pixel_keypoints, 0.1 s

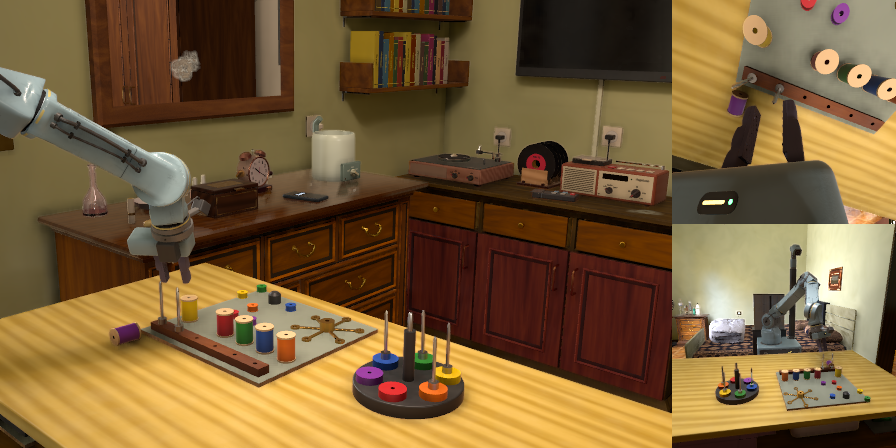R -267 89 1259, 6 83 55, 99 3 -15, 28. Base. Camera 527, 1 -97 -25

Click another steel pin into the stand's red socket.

R335500506337584505356585506
